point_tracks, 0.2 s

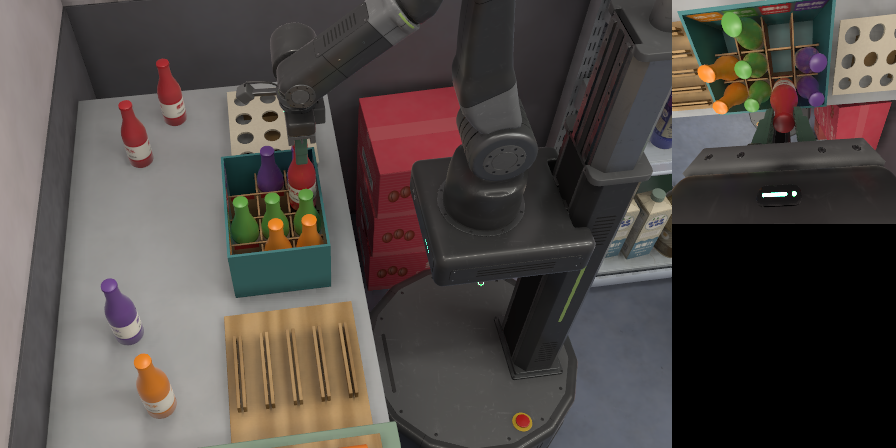R -64 -133 1384, 0 61 80, -14 -79 60, 27. Base. Camera 1238, 0 -61 -79
0: (296.8, 100.8, 1.289)
1: (300.9, 159.1, 1.370)
2: (298.1, 140.1, 1.398)
base: (0.000, 0.000, 0.000)

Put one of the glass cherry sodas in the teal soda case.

0: (297.2, 114.6, 1.314)
1: (300.5, 165.6, 1.404)
2: (299.3, 157.5, 1.416)
